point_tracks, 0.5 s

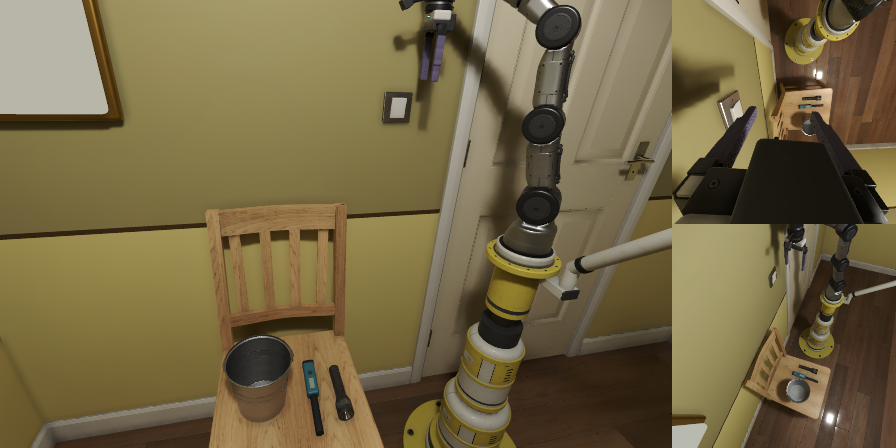R 235 -375 869, -4 90 44, 5 44 -90, 80. Camera 1320, 3 -90 -44
0: (435.8, 19.7, 0.817)
1: (422.4, 73.7, 0.914)
2: (434.2, 75.6, 0.824)

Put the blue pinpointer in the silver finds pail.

0: (432.1, 31.0, 0.816)
1: (416.5, 83.3, 0.914)
2: (428.8, 87.2, 0.826)
